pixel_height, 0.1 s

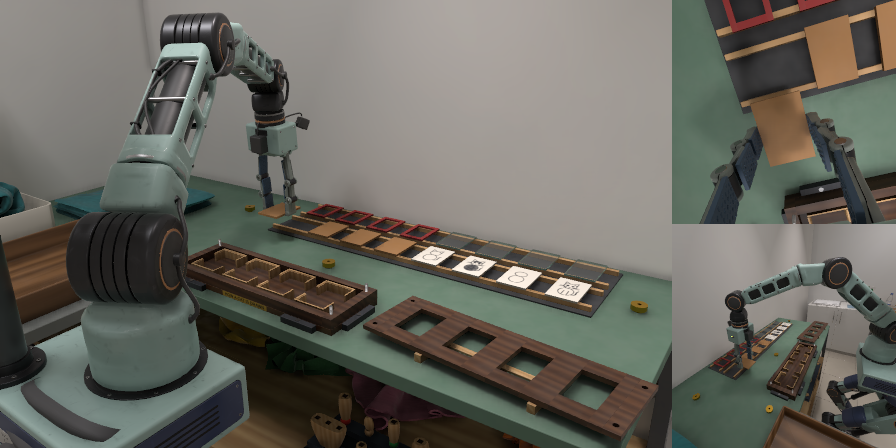R -141 426 1295, 3 100 5, 79 1 -62, 55. Base. Camera 512, -1 35 94, 100 3 0

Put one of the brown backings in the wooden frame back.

R263208088499500500492
